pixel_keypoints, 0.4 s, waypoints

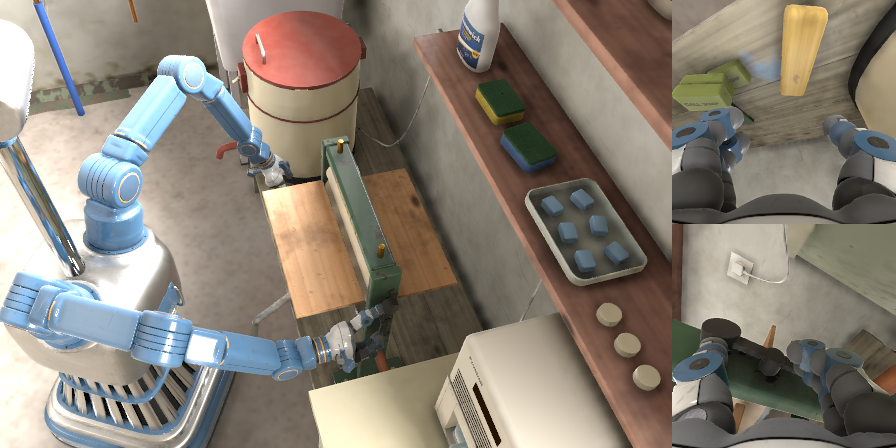R 92 252 1474, 95 -23 20, 9 85 52, 61, tips 0 -67 118, 6 12 112, -16 21 117. L -157 -124 2055, 44 55 71, 5 -81 59, 73, tips 0 49 116, 15 -47 118, -16 -47 117. Camera 2163, 3 -59 -80

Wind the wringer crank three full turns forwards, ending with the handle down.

R485688504534645504536688506t500495498i501500500m500500500 L431406500451422501449460499t500501500i500499500m500500500
